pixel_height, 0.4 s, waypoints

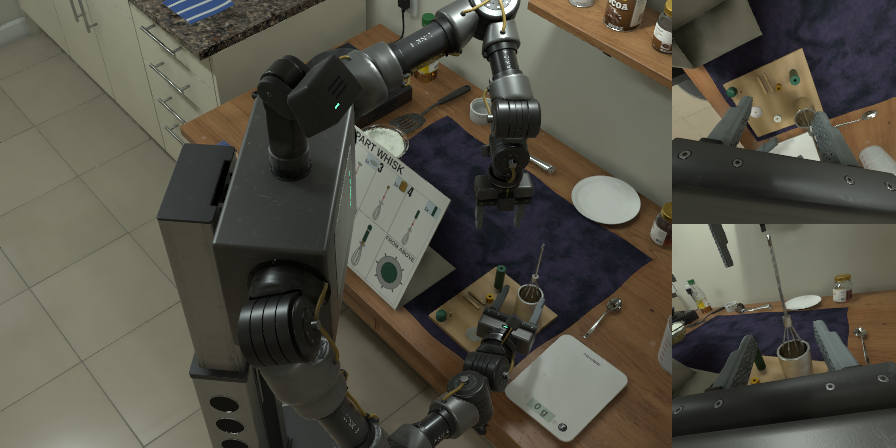R 340 1424 1076, 47 4 88, 88 0 -47, 66. L 297 1335 1214, 0 100 0, 100 0 4, 70. Base. Camera 1570, -3 74 67, 100 4 0

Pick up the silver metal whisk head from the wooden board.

R529287133501500501464 L497221235500500500500 B500500500
